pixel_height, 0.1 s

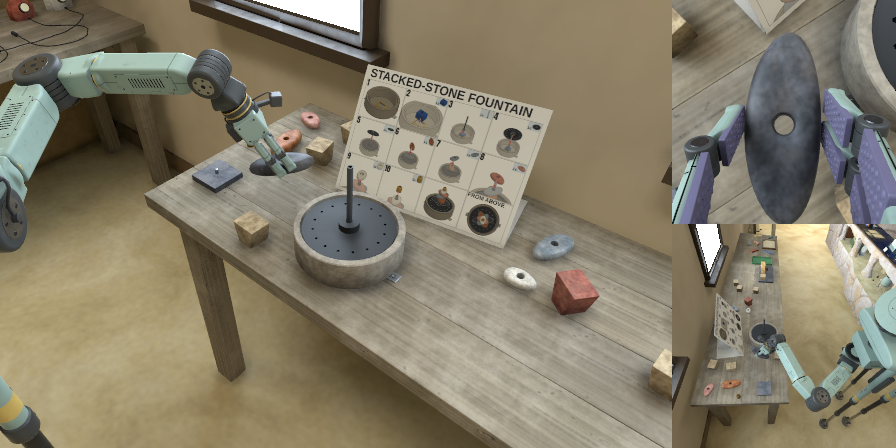R -125 652 959, 47 87 14, 28 1 -96, 58. Base. Camera 785, 0 66 75, 100 0 0

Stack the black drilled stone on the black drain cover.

R289151167500513499490 B500500500
